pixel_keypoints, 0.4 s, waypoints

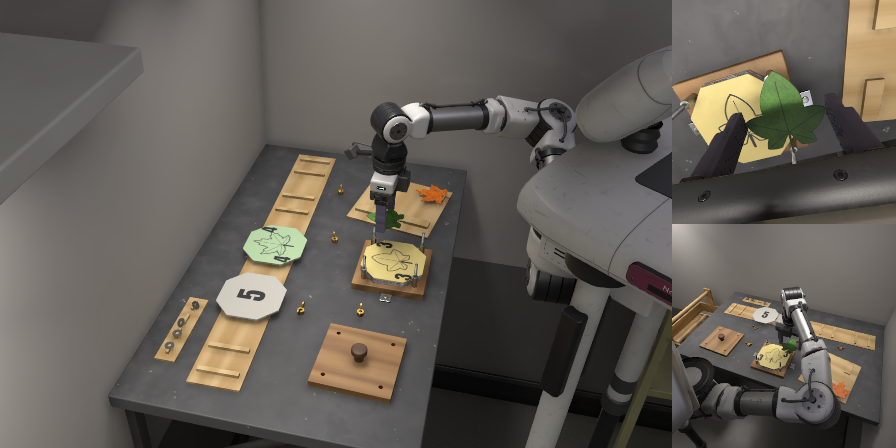R 105 -19 1511, -1 79 61, 29 -58 76, 74. Base. Camera 987, 1 -80 -60

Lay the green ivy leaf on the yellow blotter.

R561443462554535463560496463
